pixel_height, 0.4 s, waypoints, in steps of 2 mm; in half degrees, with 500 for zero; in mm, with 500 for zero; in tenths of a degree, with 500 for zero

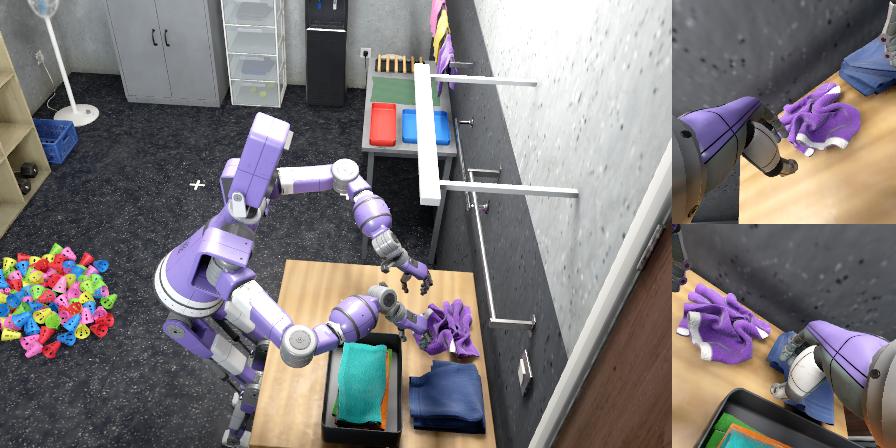R 272 1476 1155, 4 100 -1, 99 -4 -12, 38, tips 15 20 124, 21 74 125, 4 74 125, -12 74 122. L 297 1478 1362, 5 100 0, -99 5 11, 38, tips 15 -20 125, 21 -73 125, 4 -73 125, -13 -74 121. Base. Camera 2391, 1 66 75, 100 -2 0

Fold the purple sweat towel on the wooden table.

R412338458500500500499t500500500i500500500m500501500r500500500 L416296444500483486485t500491500i500509500m500507500r500509500 B500500500
